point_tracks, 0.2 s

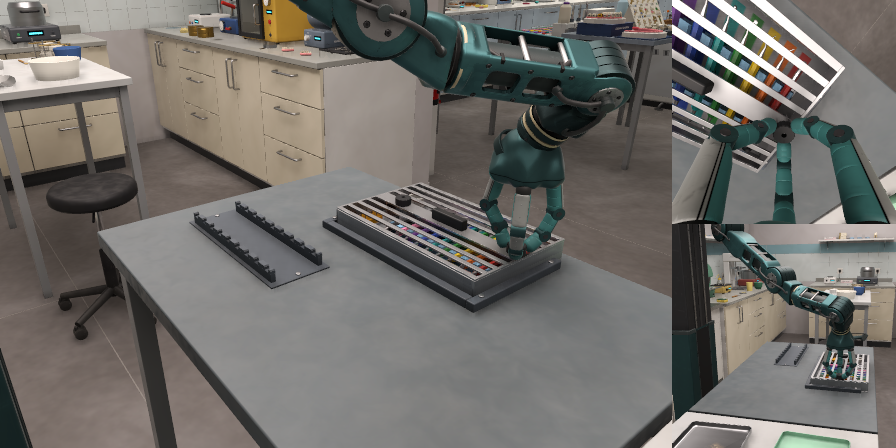R 250 26 768, 2 91 42, 64 31 -70, 22, tips 0 -19 152, 16 9 152, -17 10 152. Base. Camera 402, -2 -91 -42
0: (527.2, 158.3, 0.718)
1: (503.3, 236.7, 0.783)
2: (529.6, 246.8, 0.754)
3: (0.000, -0.019, 0.152)
4: (0.016, 0.009, 0.152)
5: (-0.017, 0.010, 0.152)
base: (0.000, 0.000, 0.000)

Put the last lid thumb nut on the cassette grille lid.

0: (527.9, 158.6, 0.718)
1: (508.8, 238.6, 0.778)
2: (525.2, 245.3, 0.759)
3: (0.000, -0.013, 0.150)
4: (0.008, 0.004, 0.148)
5: (-0.010, 0.004, 0.148)
base: (0.000, 0.000, -0.001)
